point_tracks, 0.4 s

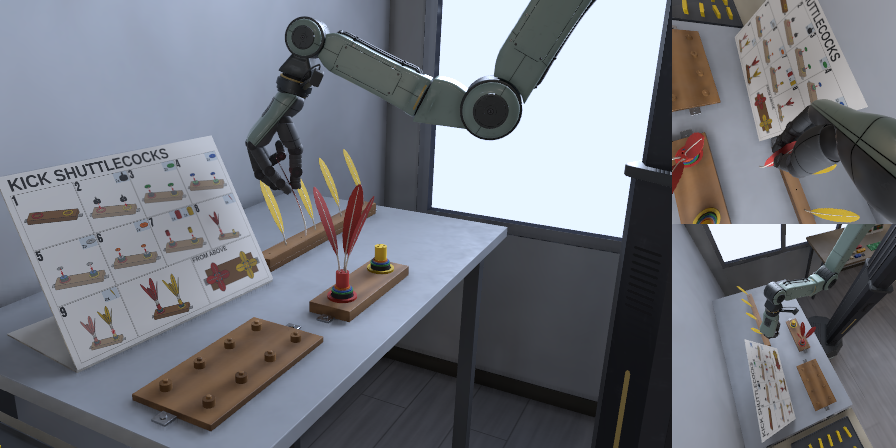R -88 -77 1237, 33 88 33, -94 34 2, 0, tips 19 46 149, 31 63 150, 8 67 150, -13 49 76. Base. Camera 1344, 1 -95 -31
0: (264.3, 121.0, 1.197)
1: (292.8, 179.6, 1.237)
2: (282.7, 183.2, 1.237)
3: (0.019, 0.046, 0.149)
4: (0.031, 0.063, 0.150)
5: (0.008, 0.067, 0.150)
6: (-0.013, 0.049, 0.076)
base: (0.000, 0.000, 0.000)

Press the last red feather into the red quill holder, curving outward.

0: (257.2, 129.0, 1.119)
1: (285.8, 189.3, 1.172)
2: (275.4, 194.0, 1.168)
3: (0.020, 0.049, 0.148)
4: (0.031, 0.061, 0.150)
5: (0.008, 0.066, 0.149)
6: (-0.013, 0.049, 0.075)
